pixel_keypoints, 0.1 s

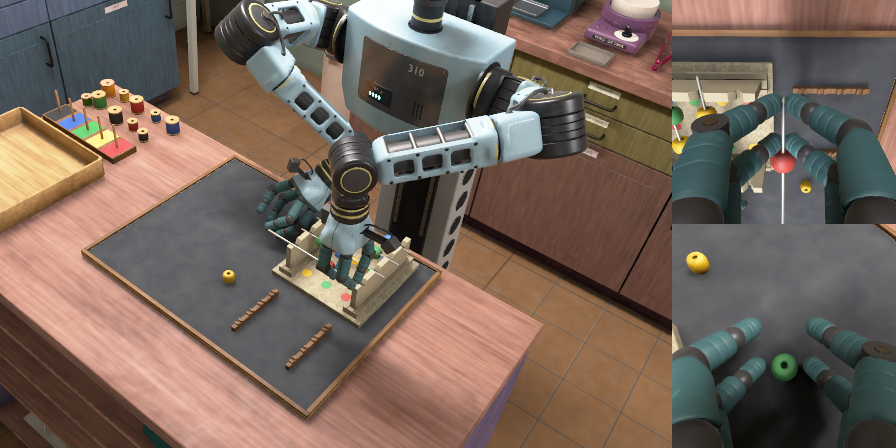R -128 -7 1352, -78 61 15, -38 -65 66, 33, tips 19 -25 131, 19 24 131, -19 24 131, -19 -24 131. L 15 84 1113, -4 76 65, -61 50 -62, 0, tips 19 7 131, 19 -8 131, -19 -8 131, -19 7 131. Base. Camera 949, 8 -74 -67

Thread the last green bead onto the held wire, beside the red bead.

R481438500440505502432483499t500505500i500495500m500495500r500505500 L512492500t500496498i500507497m500506498r500495498
